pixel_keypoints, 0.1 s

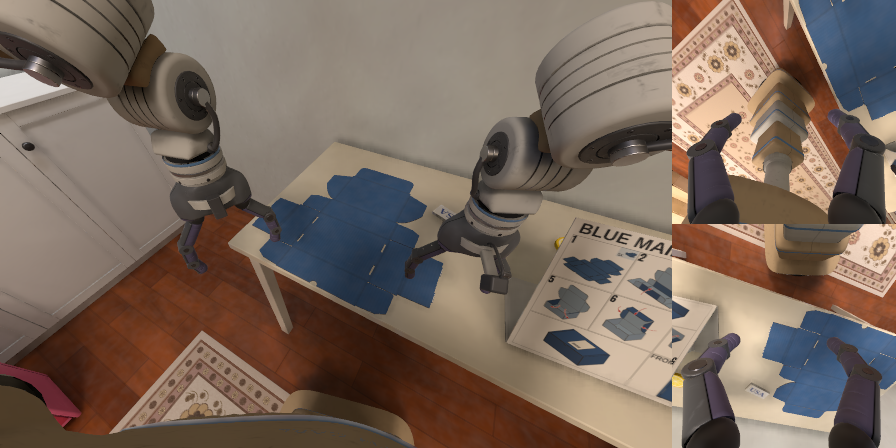R 184 91 409, 1 66 75, -98 -16 15, 103, tips 0 -60 146, 0 60 147. L -157 41 401, 1 69 72, 86 -38 35, 103, tips 0 61 146, 0 -59 147. Base. Camera 1375, 0 -67 -74

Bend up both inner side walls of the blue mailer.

R659541553659609548593590541t500505500i500488500 L387473629432518617387581588t500495500i500511500 B500500500
